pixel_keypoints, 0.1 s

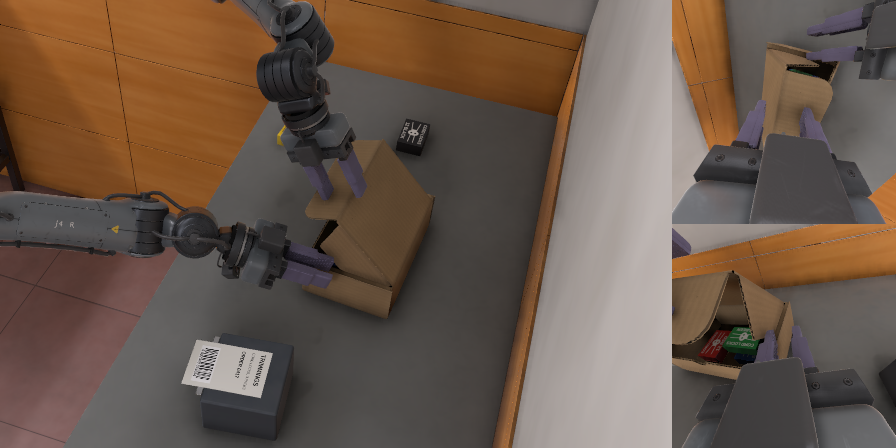R -20 74 1306, 93 30 21, -9 74 -67, 24. L 10 -56 1292, 38 74 55, -85 5 52, 50. Camera 1092, 6 -68 -73

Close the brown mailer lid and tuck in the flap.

R411541507483559510480594508 L474371515485463514523459514
